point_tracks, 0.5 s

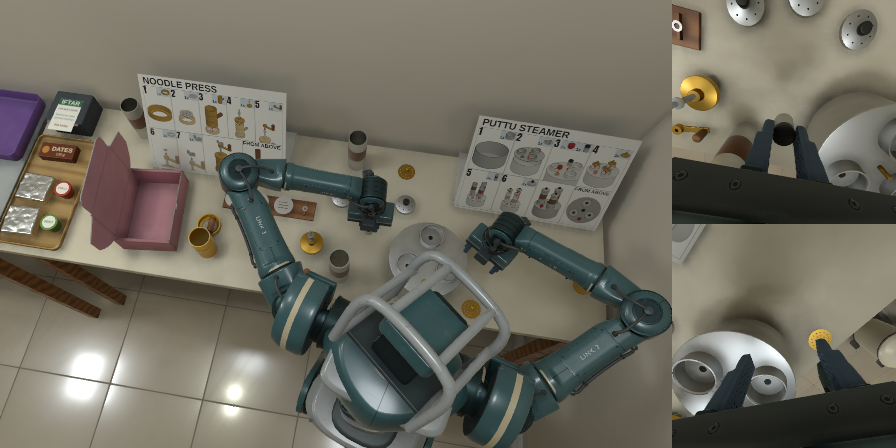R 371 90 1292, -1 37 93, 73 64 -25, 72. L 88 7 1338, 2 38 93, 99 14 -7, 24. Base. Camera 1395, 0 -38 -93
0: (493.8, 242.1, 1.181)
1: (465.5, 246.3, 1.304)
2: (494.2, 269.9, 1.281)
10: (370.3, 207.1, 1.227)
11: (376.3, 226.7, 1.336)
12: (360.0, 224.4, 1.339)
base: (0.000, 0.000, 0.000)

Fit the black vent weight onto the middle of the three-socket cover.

0: (539.7, 233.6, 1.214)
1: (513.7, 241.1, 1.334)
2: (531.1, 258.3, 1.317)
10: (413.9, 217.9, 1.167)
11: (411.8, 237.2, 1.276)
12: (403.9, 236.1, 1.278)
